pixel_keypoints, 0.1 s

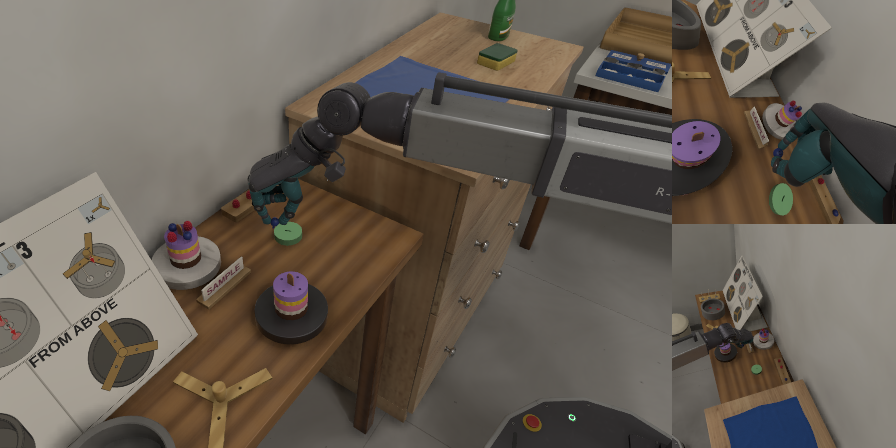R -105 -10 868, -4 75 66, -100 -1 -5, 0, tips 15 34 122, 16 60 122, 6 34 79, -8 30 71, -17 31 63. Base. Camera 1495, 3 -76 -65

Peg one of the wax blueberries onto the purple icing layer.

R438430455448518459436520456t500504499i500497499m500500500r500500500l500500501 B500500500
